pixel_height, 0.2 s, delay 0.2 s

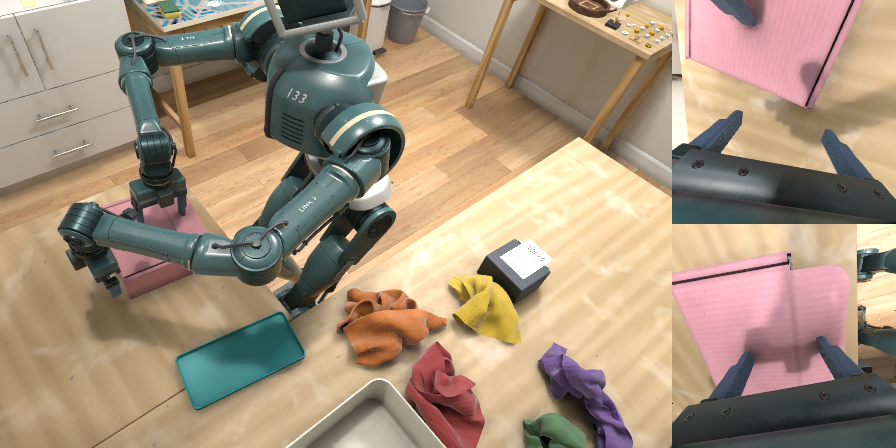R -321 898 736, -8 100 -5, 78 10 61, 88. L -399 871 567, -16 96 21, 60 27 -75, 110. Base. Camera 985, 8 76 64, 99 -10 0

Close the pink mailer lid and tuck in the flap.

R163217084499508502499 L103266096500503500500 B500500500
